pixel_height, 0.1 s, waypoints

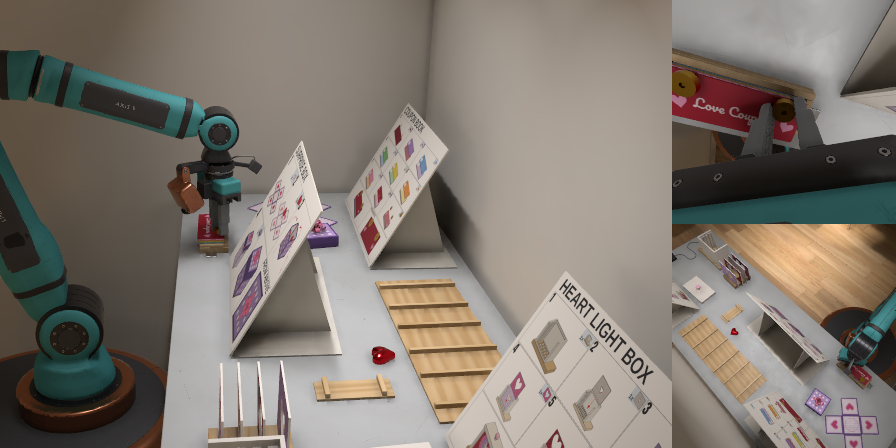R -235 679 1724, 0 100 0, 61 0 -79, 24. Base. Camera 727, 1 36 93, 100 -3 0

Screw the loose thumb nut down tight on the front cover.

R219227047500518500488 B500501500
